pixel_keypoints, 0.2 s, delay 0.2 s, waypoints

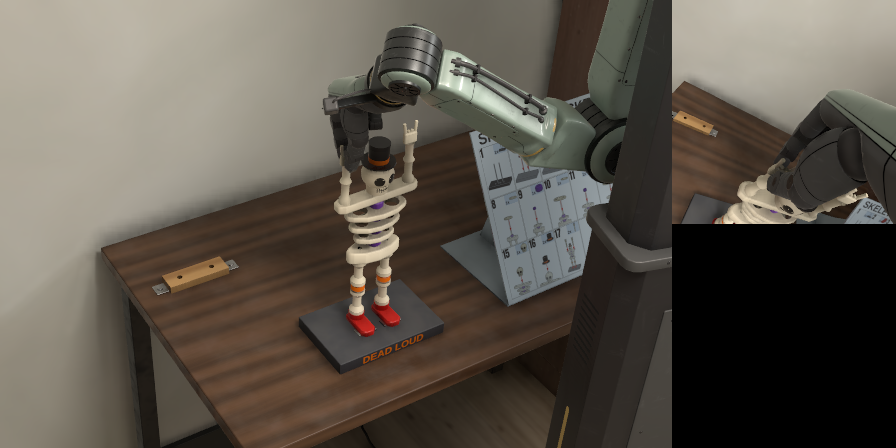R 19 -99 1582, -6 76 65, -33 -63 70, 0, tips 20 44 149, 22 70 150, 8 54 76, -13 52 67. Base. Camera 1216, 3 -80 -60

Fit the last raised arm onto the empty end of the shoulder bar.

R515288498514404495506382502t499487500i498512500m500501505r500498507 B500500500
